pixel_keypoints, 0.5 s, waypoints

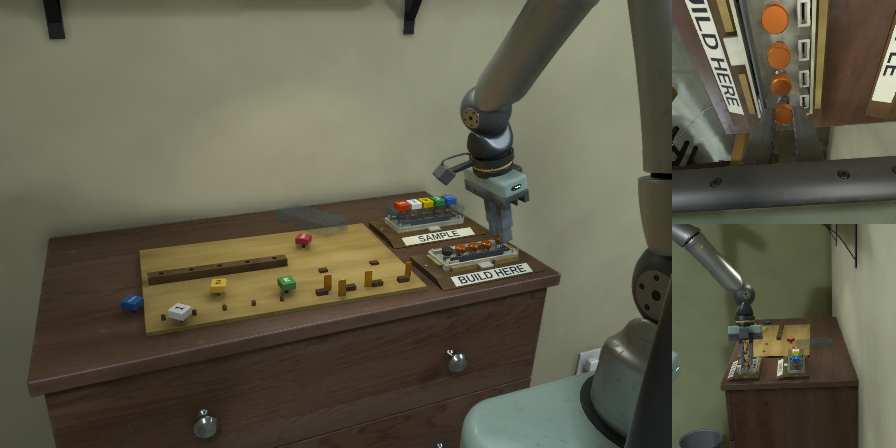R 283 14 976, 24 85 47, -38 -36 85, 16. Base. Camera 433, 2 -92 -38

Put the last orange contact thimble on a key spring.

R655420502667519505657509499
